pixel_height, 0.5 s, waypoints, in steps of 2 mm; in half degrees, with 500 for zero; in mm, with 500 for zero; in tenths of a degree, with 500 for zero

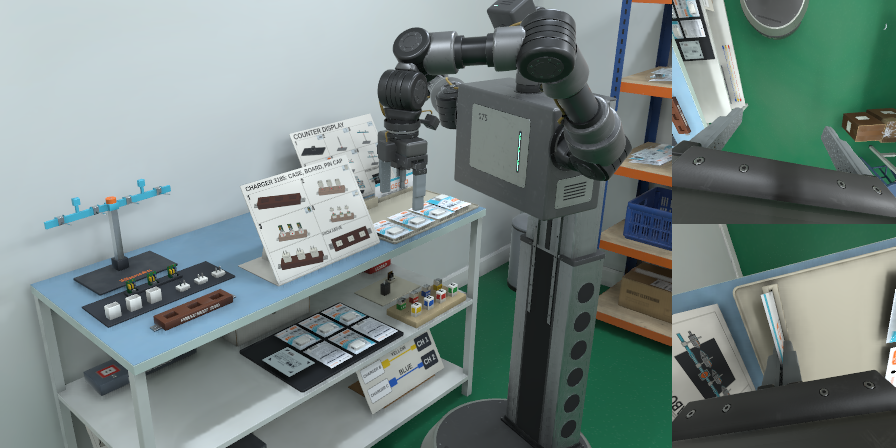R 228 862 2515, -1 100 0, 70 1 -71, 1. L 120 470 1309, 0 100 0, 46 0 -89, 110. Base. Camera 1703, -1 38 93, 100 2 0

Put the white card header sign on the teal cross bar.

R400178431500499500499 L400194616 B500500500
